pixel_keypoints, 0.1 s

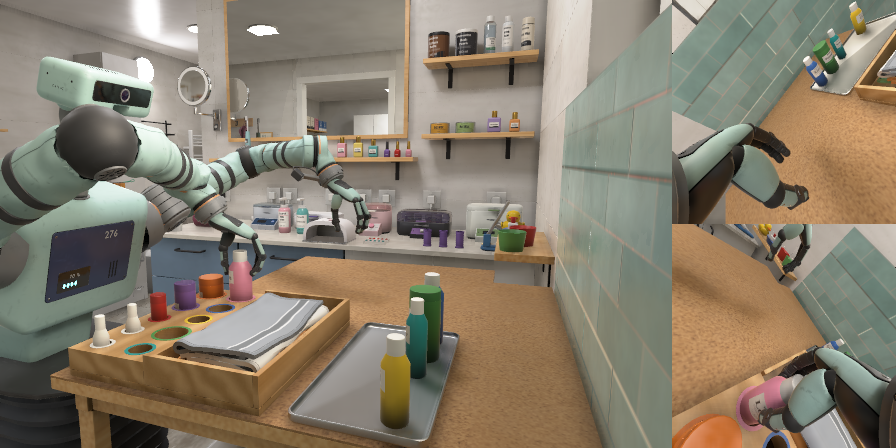R -184 89 896, -1 99 12, 100 1 0, 37, tips 14 12 105, 18 62 105, 3 62 105. L 28 9 1063, 1 99 14, -87 -6 49, 42, tips 13 -12 105, 18 -66 106, 4 -67 105. Base. Camera 307, 0 -99 -14

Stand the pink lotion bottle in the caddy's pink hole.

R404475499394566500416566500t501519497i499489497m500492498 L511427500t500501500i500501500m500500500 B500500500
